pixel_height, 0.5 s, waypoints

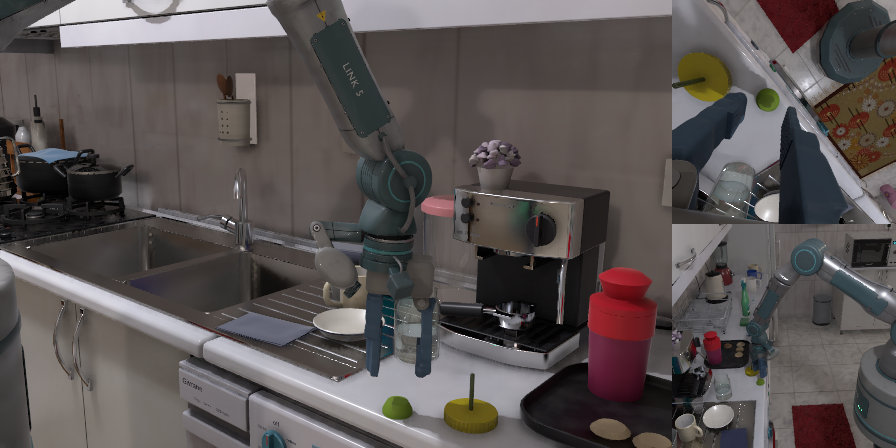R 57 371 839, -5 100 0, -99 -5 13, 46. Camera 439, 0 21 98, 100 0 0

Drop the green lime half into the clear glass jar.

R380400015
